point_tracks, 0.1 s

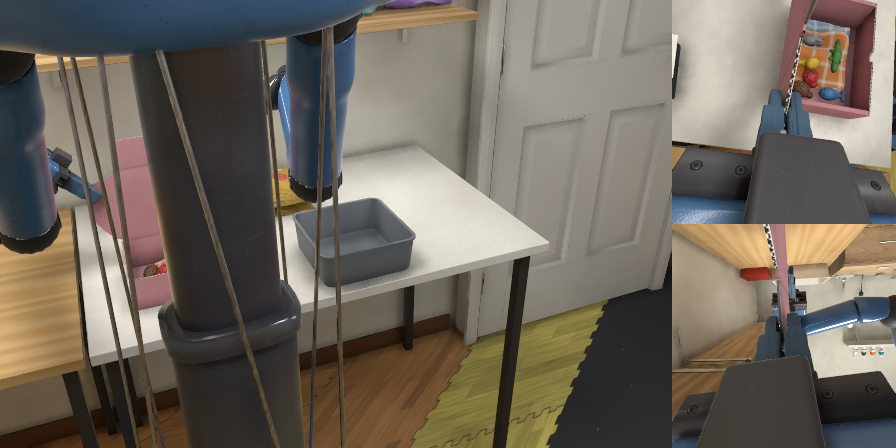R -287 -190 1437, -85 53 -3, 36 54 -76, 8. L -515 -62 1412, 68 48 55, 36 43 -82, 7. Base. Camera 1584, -3 -88 -48
0: (249.2, 106.0, 1.441)
1: (200.4, 132.2, 1.448)
2: (203.2, 137.9, 1.426)
10: (39.7, 163.8, 1.346)
11: (92.6, 196.3, 1.401)
12: (91.8, 191.2, 1.423)
base: (0.000, 0.000, 0.000)

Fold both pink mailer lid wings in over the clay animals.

0: (251.2, 109.3, 1.430)
1: (201.1, 133.0, 1.441)
2: (204.1, 140.7, 1.422)
10: (39.8, 163.7, 1.346)
11: (92.6, 196.3, 1.401)
12: (91.8, 191.1, 1.424)
